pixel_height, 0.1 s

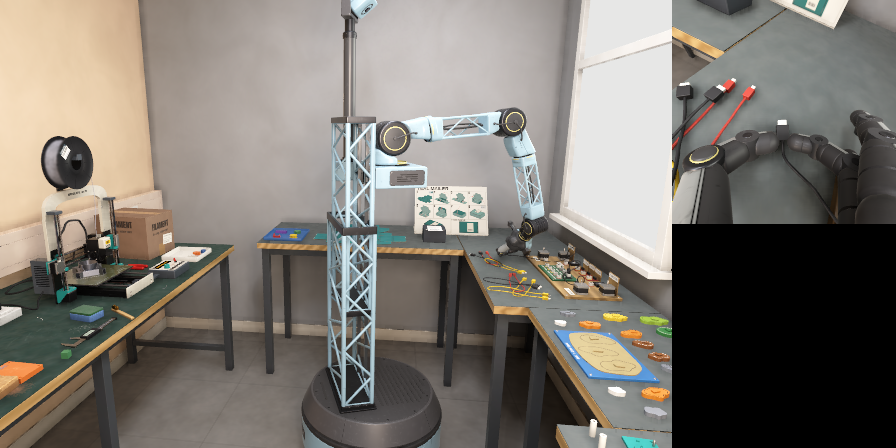R 830 613 2151, -11 65 75, 95 -15 27, 9, tips 0 -18 159, 30 95 176, 0 14 161, -30 96 176. Base. Camera 635, 0 21 98, 100 0 0

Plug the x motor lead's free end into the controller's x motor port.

R505254010500500500491t500505497i500499500m500494496r500498501 B500500500
